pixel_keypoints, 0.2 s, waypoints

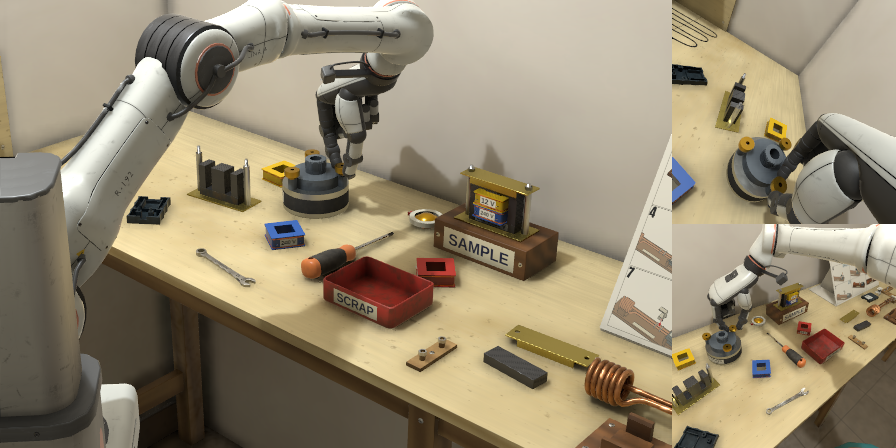R 11 -102 1856, 0 90 44, -48 -39 79, 9, tips 21 46 176, 22 87 178, 9 64 89, -14 60 80, -31 59 72. Base. Camera 799, 1 -90 -43

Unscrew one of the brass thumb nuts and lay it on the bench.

R507305499509411501504404498t501507498i502490497m500500500r500500500l501500500 B500500500
